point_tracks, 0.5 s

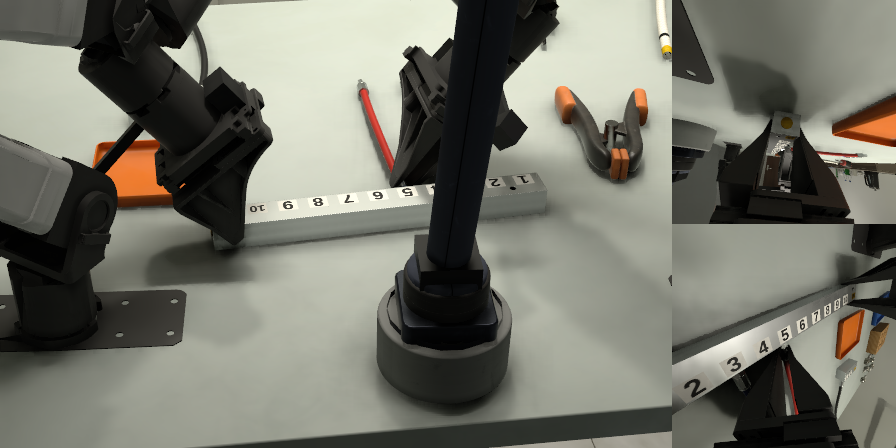R 63 -39 1026, -64 69 35, -75 -44 -49, 10. L -94 -1 978, 61 57 54, -17 -57 80, 30. Camera 578, -1 -82 -58
0: (493.5, 84.5, 0.984)
1: (415.2, 187.7, 1.033)
2: (391.6, 172.4, 1.018)
10: (129.7, 137.3, 0.913)
11: (225.0, 205.6, 0.998)
12: (230.6, 238.3, 0.958)

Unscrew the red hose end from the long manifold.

0: (427.5, 58.6, 0.961)
1: (421.4, 177.4, 1.032)
2: (374.4, 174.9, 1.021)
10: (129.7, 137.1, 0.912)
11: (225.4, 208.8, 0.994)
12: (229.9, 234.9, 0.962)
